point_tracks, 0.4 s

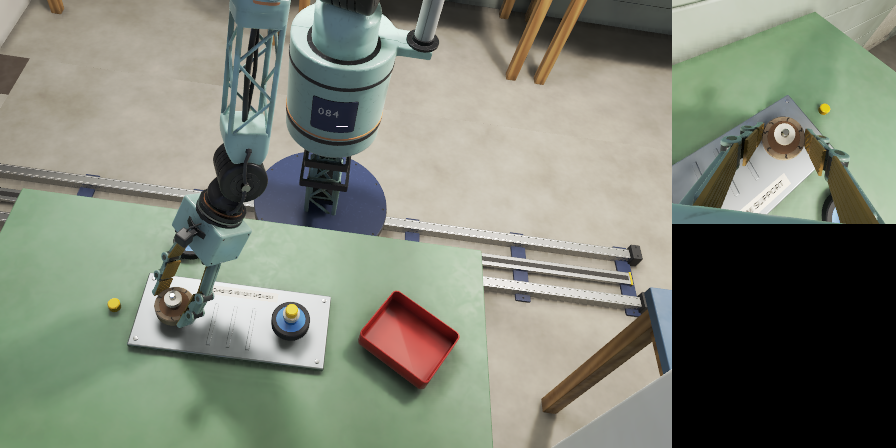R -327 156 1210, -47 74 48, -65 -66 37, 79. Camera 1171, 11 -57 -82
0: (195.2, 257.7, 1.151)
1: (187.9, 317.1, 1.191)
2: (161.0, 282.8, 1.228)

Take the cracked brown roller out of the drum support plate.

0: (193.1, 246.0, 1.117)
1: (184.3, 305.8, 1.158)
2: (159.4, 274.3, 1.192)
